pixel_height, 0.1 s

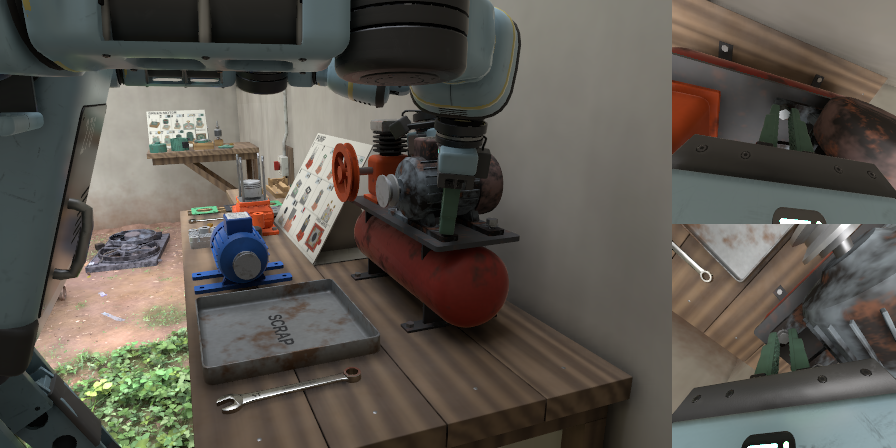R 160 189 692, -6 99 16, 19 -15 97, 14. L 182 187 882, 5 99 -16, 39 -16 -90, 14. Base. Camera 378, -1 26 97, 100 2 0

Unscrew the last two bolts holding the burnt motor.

R446222189504445490486 L436195191496444510486 B500500500
